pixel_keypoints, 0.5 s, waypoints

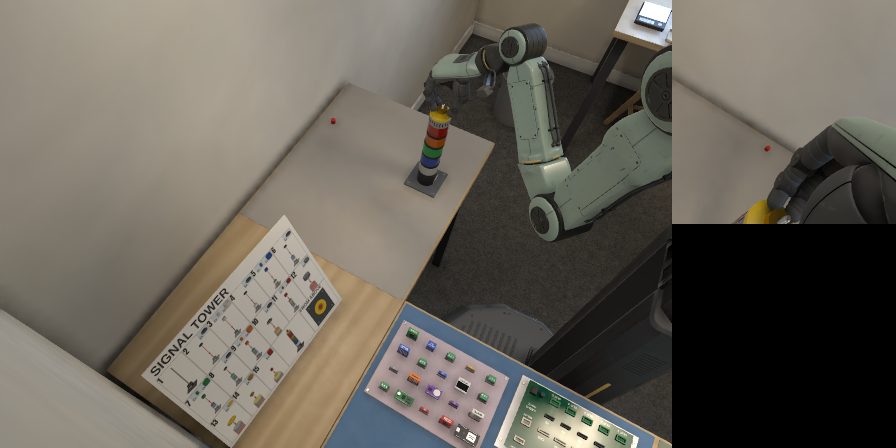R 258 -281 1207, 1 52 85, -78 -53 34, 22, tips 20 35 148, 30 76 150, 8 77 150, -13 49 80. Base. Camera 1178, -1 -52 -85

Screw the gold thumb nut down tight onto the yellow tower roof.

R615265501612329502599319500t500503500i500501500m500496500r500500499 B500500500
